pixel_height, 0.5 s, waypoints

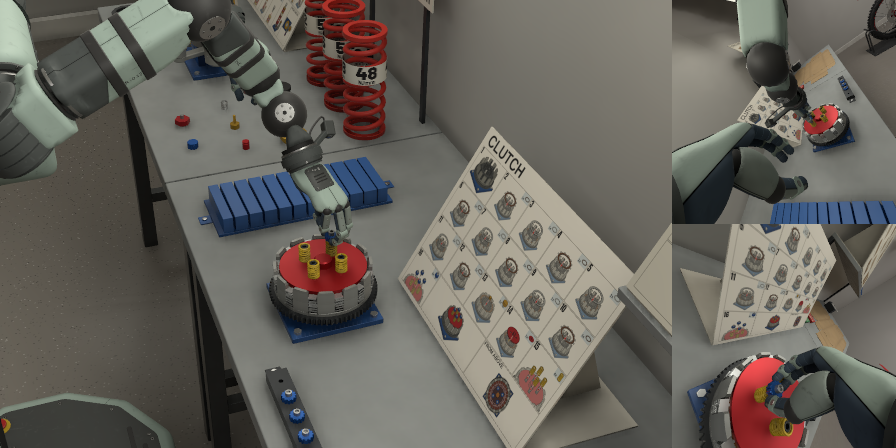R -16 933 1321, 0 100 -1, 62 -1 -78, 15, tips 11 26 104, 20 53 105, 5 53 105, -8 36 47. L -153 801 1535, 4 97 -26, -76 20 62, 29, tips 13 -18 105, 20 -60 105, 5 -60 106, -8 -34 55. Base. Camera 1054, -1 57 82, 100 1 0

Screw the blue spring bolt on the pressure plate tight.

R332233121501620499485t503514496i499495498m500494498r500500500 L248095253500500500499t500500500i500500500m500500500r500500499 B500500500
